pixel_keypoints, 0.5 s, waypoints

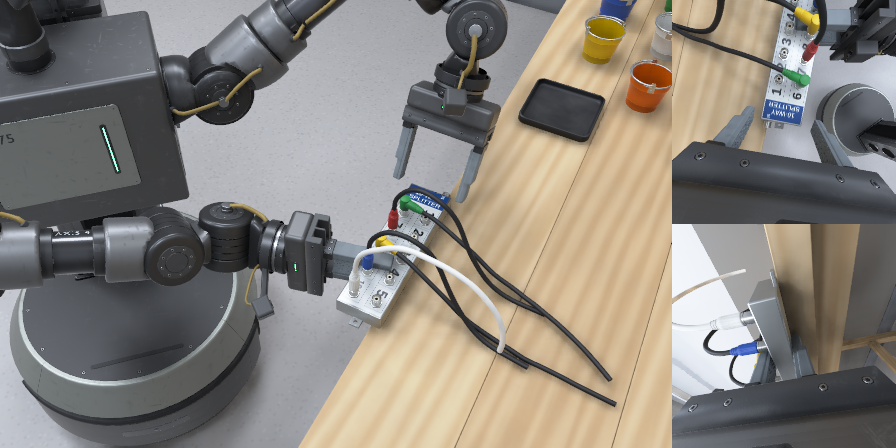R 58 57 853, 97 19 -16, 0 65 76, 22. L 128 -58 912, -21 87 45, -88 -37 31, 80. Camera 1497, 0 -65 -76

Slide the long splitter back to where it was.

R454540502546560511545574492 L616329506558435505625474506
